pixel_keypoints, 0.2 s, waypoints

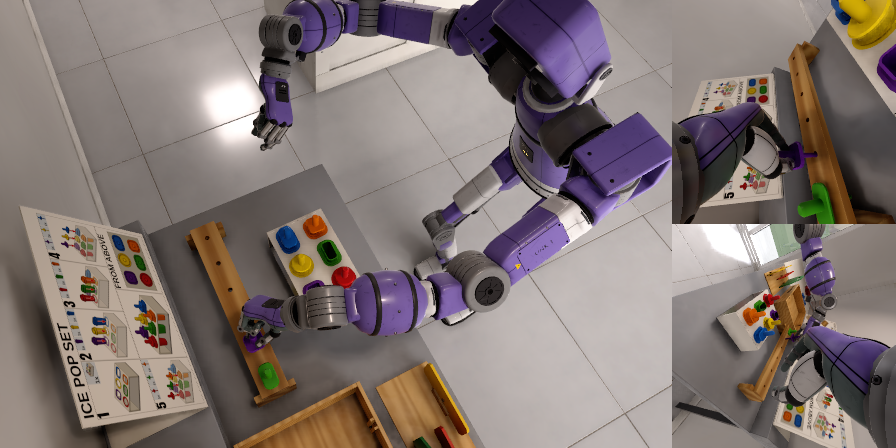R -163 -186 1192, -57 60 56, 46 80 -38, 15, tips 15 26 124, 15 68 126, 6 44 74, -10 40 66. L -164 226 1103, -39 75 54, 77 58 -26, 3, tips 15 -33 124, 16 -57 125, 7 -44 69, -10 -40 60. Base. Camera 1234, 3 -44 -90

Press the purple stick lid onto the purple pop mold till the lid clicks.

R453311500420360501429381499t501500500i500500500m500500500r500500500 L443586469426654471420646470t501489497i502511496m500500497r500499497 B500500500
